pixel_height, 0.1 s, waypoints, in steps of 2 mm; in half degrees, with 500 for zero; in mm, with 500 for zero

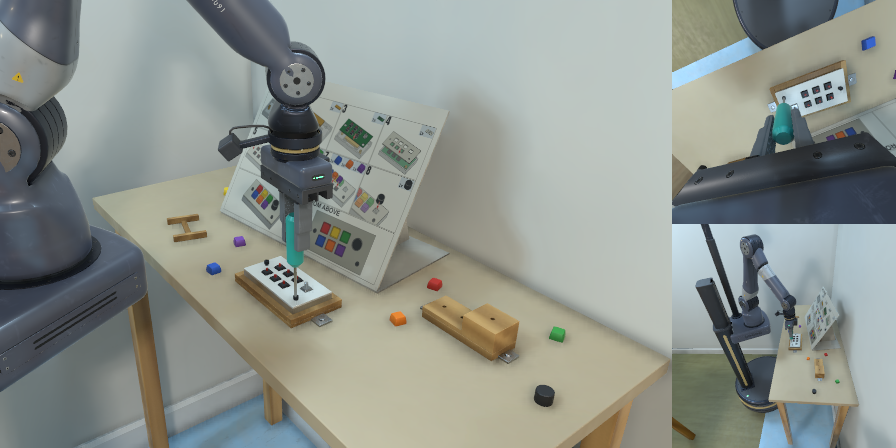R -51 379 755, -1 100 0, -56 0 83, 24. Camera 1308, 1 43 90, 100 -1 0

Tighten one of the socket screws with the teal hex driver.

R295234466501415500477
